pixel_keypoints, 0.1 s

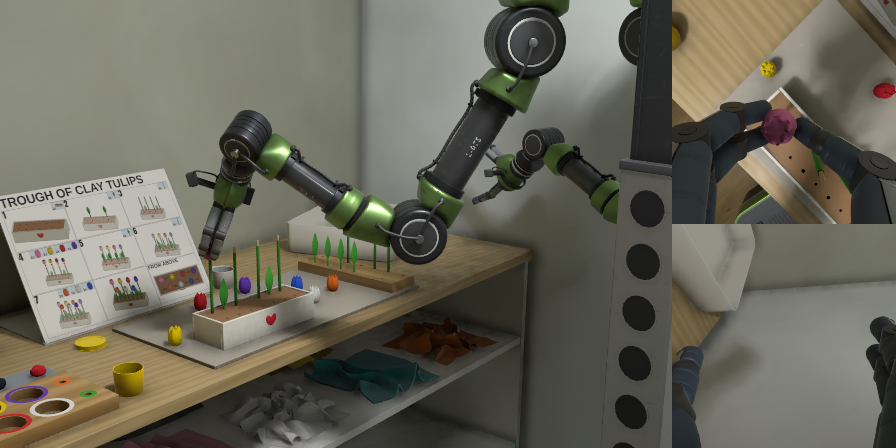R 356 -133 2253, -60 -7 80, -8 -99 -14, 126, tips 0 -75 146, 12 74 147, -12 74 147. L -232 45 1642, -34 93 16, -1 -17 98, 15, tips 0 14 143, 12 -18 146, -12 -17 146. Base. Camera 611, 0 -97 -23

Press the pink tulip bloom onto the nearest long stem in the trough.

R672422500639463500635378500t500500500i500500500m500500500 L395455501376543498375547506t500472485i500526489m500525489 B500500500
